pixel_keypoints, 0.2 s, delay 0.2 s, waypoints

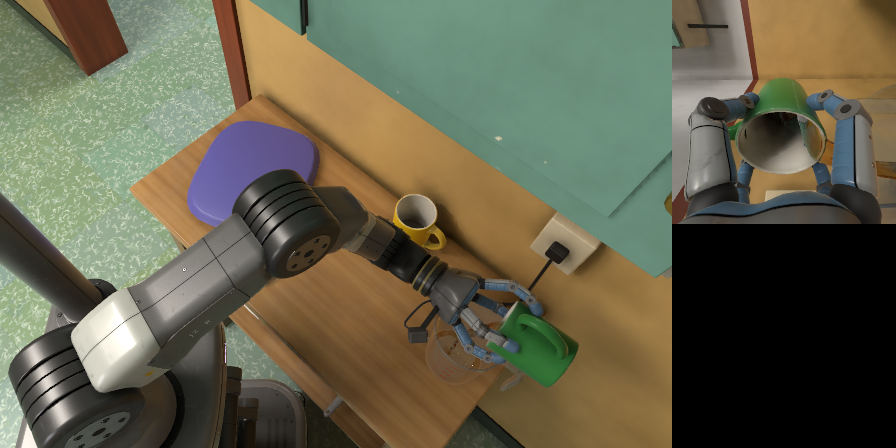R 250 155 718, 78 55 -30, 43 -13 89, 70, tips 0 -41 123, 39 0 123, 0 42 123, -46 0 123. Camera 918, 2 -49 -87

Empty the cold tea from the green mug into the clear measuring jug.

R602587508669669505680646486t500535486i452502473m501451474r551502476
